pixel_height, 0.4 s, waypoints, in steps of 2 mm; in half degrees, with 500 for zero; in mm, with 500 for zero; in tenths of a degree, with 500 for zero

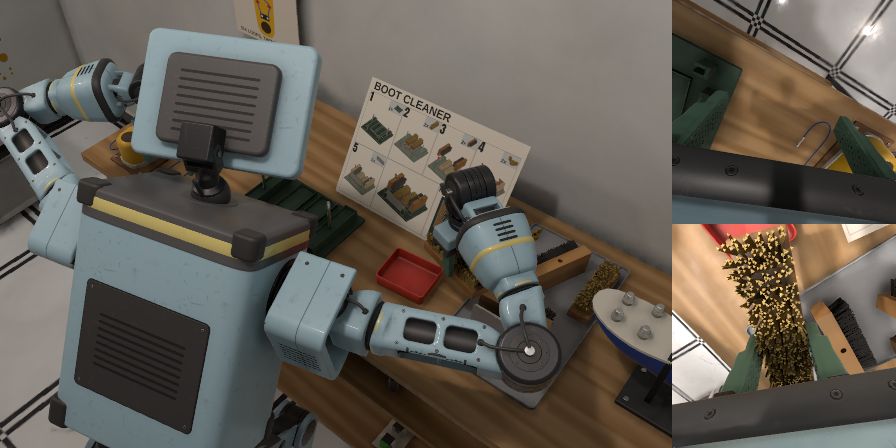R 212 1032 871, 1 100 1, 86 -1 51, 43. L -409 1009 1169, -1 100 -1, -91 0 43, 110. Base. Camera 1955, -2 72 69, 100 3 0

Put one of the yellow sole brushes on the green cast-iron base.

R405217470501544501491 L168161473500500500500
